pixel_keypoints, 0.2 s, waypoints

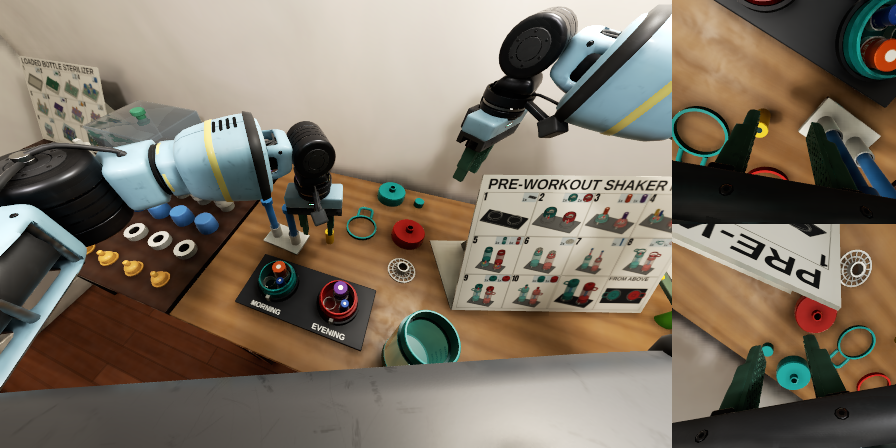R 271 -111 463, 0 64 77, -81 45 -37, 38. L -42 12 528, 0 64 77, -100 -3 3, 46. Base. Camera 518, 0 -63 -77

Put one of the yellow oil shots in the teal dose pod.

R662330500638410503620427497 L491444587480493580505501566 B500500500
